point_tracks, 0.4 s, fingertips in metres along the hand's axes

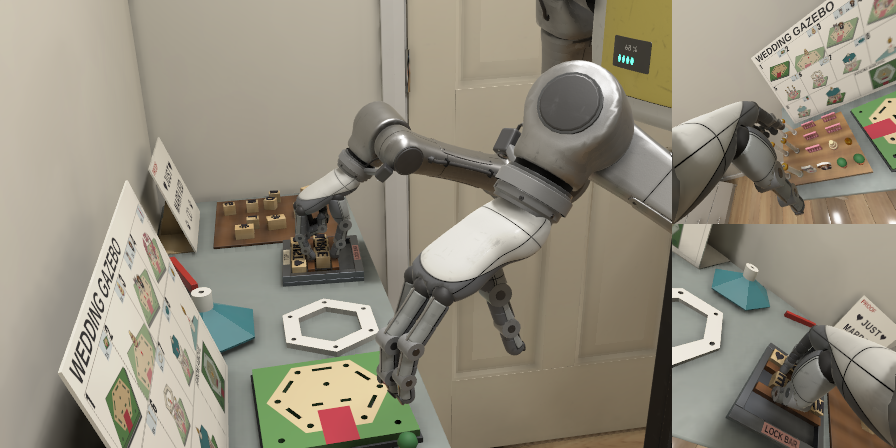R -23 47 1301, 5 92 40, -100 7 -3, 12, tips 15 31 134, 16 70 135, 7 49 68, -11 46 60. L 104 117 675, 5 92 40, 91 -21 36, 104, tips 9 10 133, 25 -112 135, 6 -113 135, -11 -113 131. Base. Camera 596, -5 -92 -39
0: (317.3, 185.0, 1.254)
1: (330.8, 249.9, 1.302)
2: (312.0, 251.2, 1.301)
3 thumb: (0.015, 0.031, 0.134)
4 index: (0.016, 0.070, 0.135)
5 middle: (0.007, 0.049, 0.068)
6 ring: (-0.011, 0.046, 0.060)
10: (453.0, 231.4, 0.627)
11: (509.2, 336.4, 0.697)
12: (390.2, 374.0, 0.653)
13 thumb: (0.009, 0.010, 0.133)
14 index: (0.025, -0.112, 0.135)
15 middle: (0.006, -0.113, 0.135)
16 ring: (-0.011, -0.113, 0.131)
base: (0.000, 0.000, 0.000)

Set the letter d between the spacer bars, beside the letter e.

0: (317.3, 184.9, 1.254)
1: (332.3, 249.8, 1.302)
2: (310.5, 251.2, 1.301)
3 thumb: (0.015, 0.028, 0.134)
4 index: (0.016, 0.074, 0.135)
5 middle: (0.007, 0.050, 0.071)
6 ring: (-0.011, 0.044, 0.064)
10: (453.1, 231.3, 0.627)
11: (509.2, 336.4, 0.697)
12: (390.2, 373.8, 0.653)
